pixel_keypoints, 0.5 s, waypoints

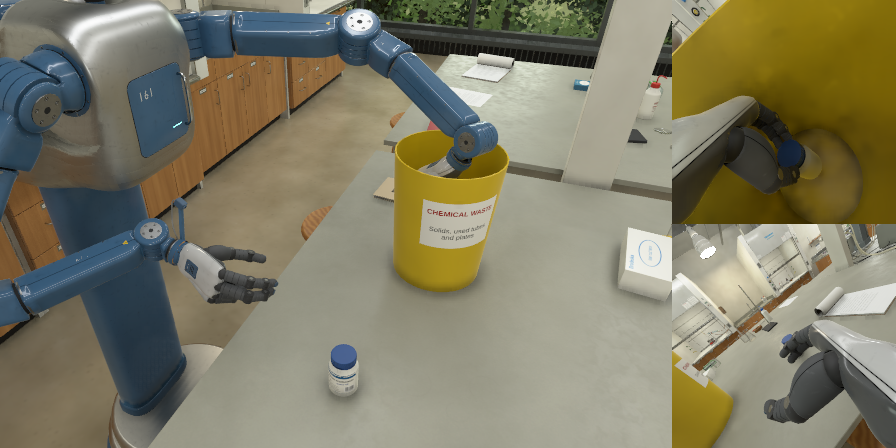R -174 116 1182, 89 12 44, 31 53 -79, 89, tips 21 12 176, 33 122 178, 9 122 178, -14 57 94, -30 55 84. L 278 -31 1393, 13 85 52, 83 19 -53, 46, tips 21 -29 176, 34 -97 178, 9 -95 178, -15 -61 79, -31 -59 72. Camera 1875, 0 -83 -56

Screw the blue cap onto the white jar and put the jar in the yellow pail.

R377564500423551500432592500t500500500i500500500m500500500r500500500l500500500 L593445516603501519587497513t504461488i497521494m499517494r500500500l501500500
